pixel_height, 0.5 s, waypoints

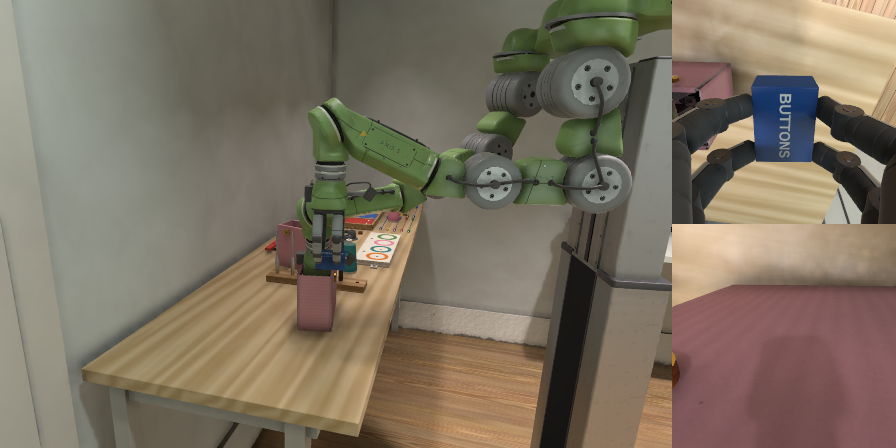R -34 457 1019, 2 97 26, -8 26 -96, 41, tips 19 -28 146, 18 28 146, -18 29 146, -18 -29 146. L -8 269 815, 0 100 0, -7 0 -100, 36, tips 18 26 146, 18 -26 146, -18 -26 146, -18 26 146. Base. Camera 487, 1 25 97, 100 -2 0

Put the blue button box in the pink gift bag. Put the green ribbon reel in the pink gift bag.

R318291045500500500508t500496500i500504500m500503500r500497500 L328252218500500500485t500488496i500517494m500517494r500483495 B500500500
